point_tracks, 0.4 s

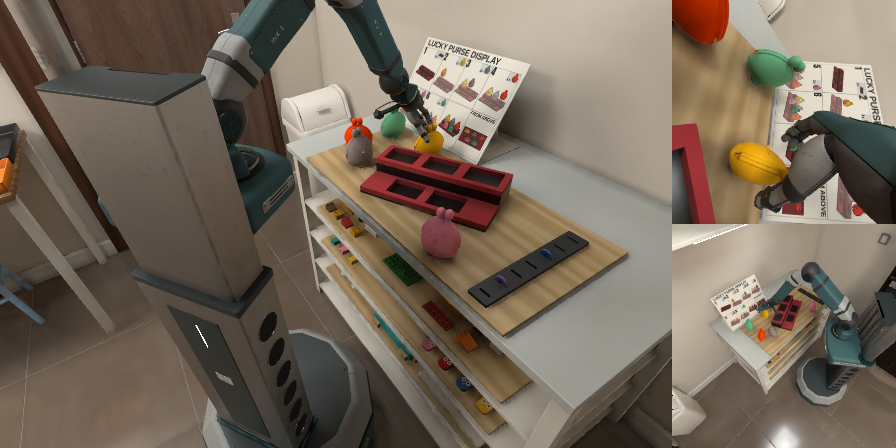R 274 -278 1159, 55 74 40, 23 -59 78, 80, tips 15 -1 124, 21 94 125, 4 94 125. Base. Camera 1440, -9 -77 -63
0: (407.0, 96.5, 1.112)
1: (425.1, 137.8, 1.120)
2: (426.4, 124.6, 1.198)
3: (0.015, -0.001, 0.124)
4: (0.021, 0.094, 0.125)
5: (0.004, 0.094, 0.125)
base: (0.000, 0.000, 0.000)

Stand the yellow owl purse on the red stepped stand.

0: (408.2, 80.3, 1.083)
1: (426.1, 121.1, 1.105)
2: (427.4, 112.6, 1.157)
3: (0.015, 0.016, 0.124)
4: (0.021, 0.076, 0.125)
5: (0.004, 0.076, 0.125)
